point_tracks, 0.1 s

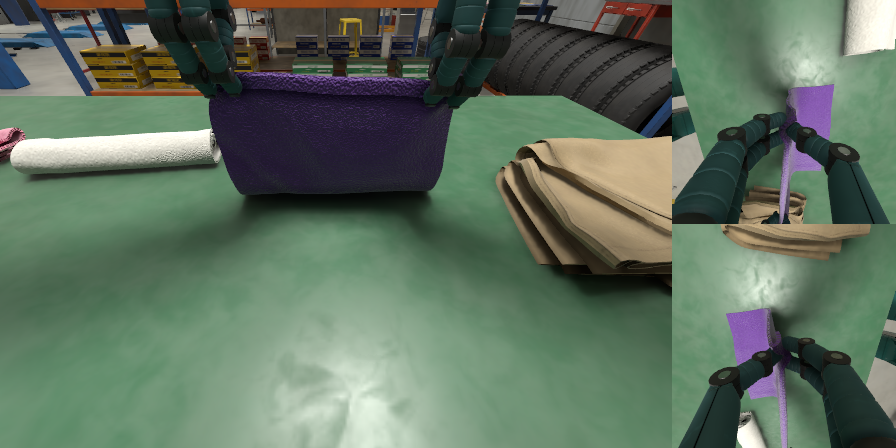R 101 -126 240, -3 75 66, 1 66 -75, 0, tips 0 -10 145, 12 5 147, -12 6 145. L -105 -134 234, 3 75 66, 1 -66 75, 0, tips 0 11 146, 12 -5 147, -12 -5 146. Base. Head 0 43. Camera 1039, 0 -73 -68
0: (501.8, -124.5, 0.161)
1: (439.8, 84.2, 0.248)
2: (446.8, 89.9, 0.233)
3: (0.000, -0.010, 0.145)
4: (0.012, 0.005, 0.147)
5: (-0.012, 0.006, 0.145)
10: (153.5, -150.9, 0.155)
11: (222.5, 72.6, 0.242)
12: (214.9, 77.7, 0.227)
13: (0.000, 0.011, 0.146)
14: (0.012, -0.005, 0.147)
15: (-0.012, -0.005, 0.146)
base: (0.000, 0.000, 0.000)
head: (0.000, 0.749)

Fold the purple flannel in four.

0: (500.4, -92.3, 0.164)
1: (440.2, 103.6, 0.249)
2: (447.3, 110.2, 0.234)
3: (0.000, 0.013, 0.132)
4: (0.012, -0.014, 0.137)
5: (-0.012, -0.009, 0.137)
10: (155.2, -117.0, 0.158)
11: (222.1, 92.6, 0.243)
12: (214.4, 98.6, 0.228)
13: (0.000, -0.013, 0.133)
14: (0.012, 0.013, 0.138)
15: (-0.012, 0.013, 0.137)
